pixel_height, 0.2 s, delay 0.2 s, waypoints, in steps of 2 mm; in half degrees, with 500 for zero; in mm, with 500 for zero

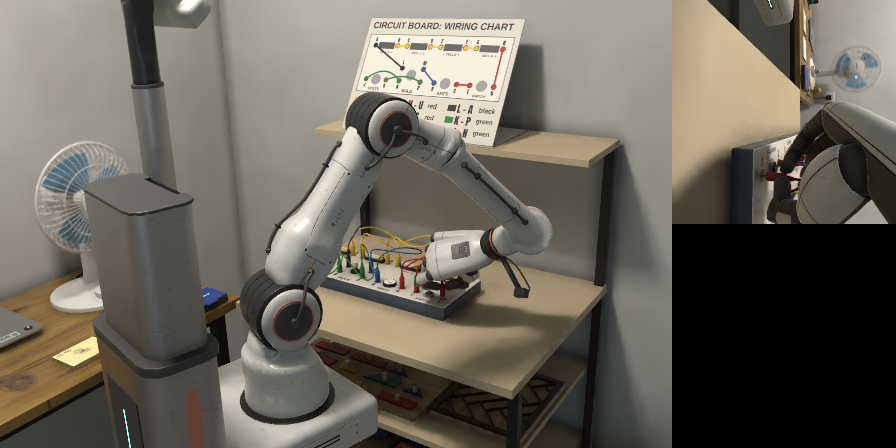R 207 707 1517, -7 71 70, -100 -6 -3, 0, tips 25 52 155, 26 81 156, 9 63 97, -14 57 88, -30 56 79. Camera 1519, -2 34 94, 100 5 0

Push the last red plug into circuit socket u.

R440284407500500512503t500497500i499504500m500499508r500500505l500500506
